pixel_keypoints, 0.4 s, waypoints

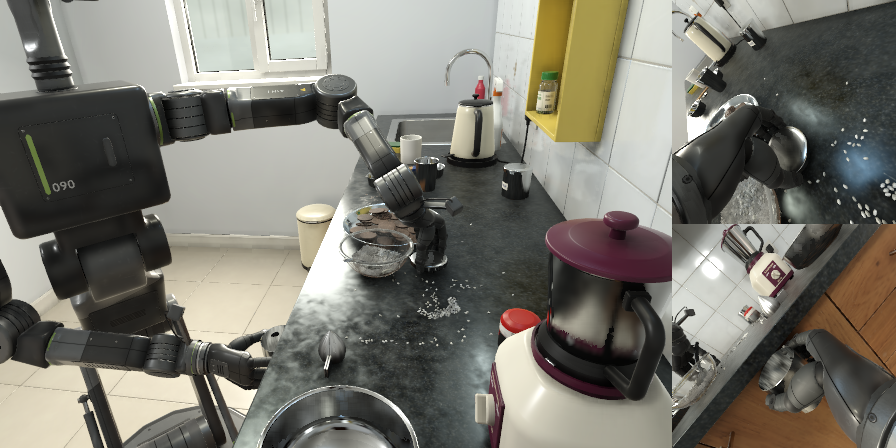R -104 233 832, 84 -20 50, 54 32 -78, 68, tips 15 6 124, 20 88 125, 4 89 125, -12 89 121, -28 89 109. L 205 74 936, 8 91 41, -59 37 -71, 72, tips 14 -2 124, 22 -89 125, 4 -89 125, -13 -82 121, -28 -84 109. Camera 1410, -6 -90 -42

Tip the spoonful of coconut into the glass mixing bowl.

R386712500438663493454694507t500522498i500488500m501494499r500496500l500500500 L594479499585566507601543494t502469498i499518499m500509499r500503499
